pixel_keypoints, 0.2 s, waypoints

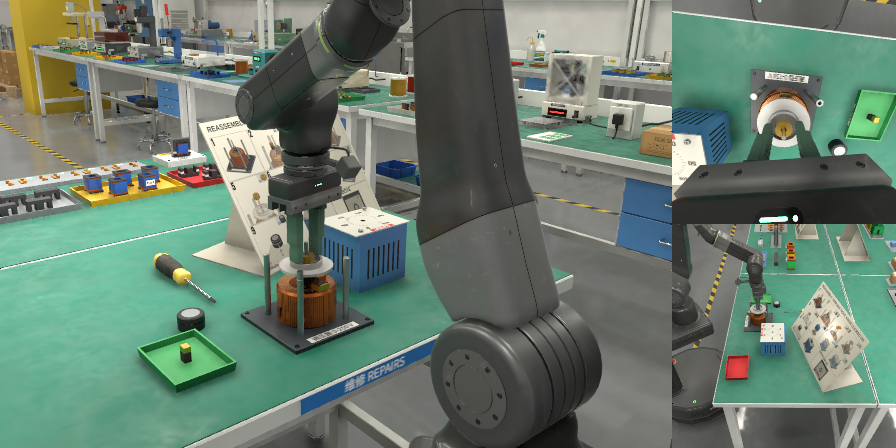R -45 40 968, -1 95 32, -64 24 -73, 32. Base. Camera 469, 1 -95 -32

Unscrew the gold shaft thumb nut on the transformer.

R469423500474536488465541512 B500500500
